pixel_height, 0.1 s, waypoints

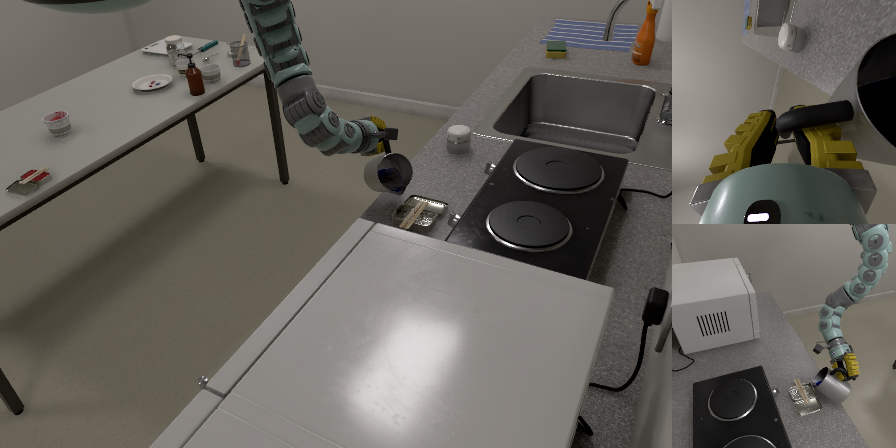R 53 610 1176, 52 40 76, 14 83 -54, 11. Camera 762, -4 58 81, 100 8 0

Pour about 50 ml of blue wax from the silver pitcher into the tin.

R380135155504501502494
